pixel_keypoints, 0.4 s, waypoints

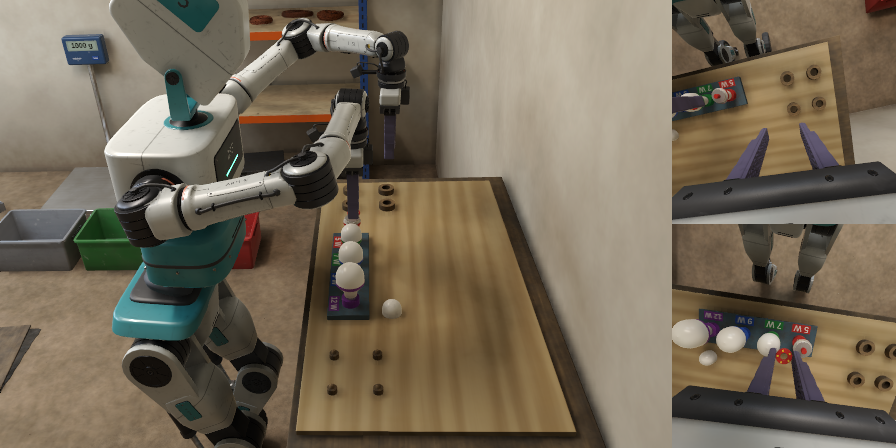R 41 -34 1472, 3 85 52, 4 -52 85, 29. L 136 -191 1598, 3 85 53, 12 -53 84, 57. Base. Camera 900, -4 -85 -53

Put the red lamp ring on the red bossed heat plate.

R513405529514480531514466526 L558319519556375518558395519 B500500500
